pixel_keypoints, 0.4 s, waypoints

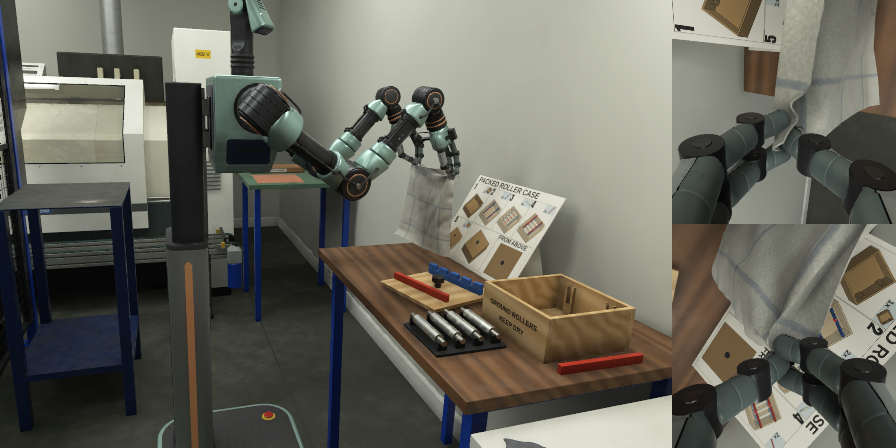R 349 -160 1552, 39 81 44, 45 -59 67, 0, tips 0 -5 144, 12 1 147, -12 2 146. L 275 -221 1788, 43 86 27, -85 49 -18, 0, tips 0 6 146, 12 -4 148, -12 -2 147. Base. Camera 525, 3 -97 -24

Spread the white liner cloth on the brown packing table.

R611358512623415502624411503t500511495i500490495m500492496 L574349496582399503587395503t500487493i500512494m500510495 B500500500
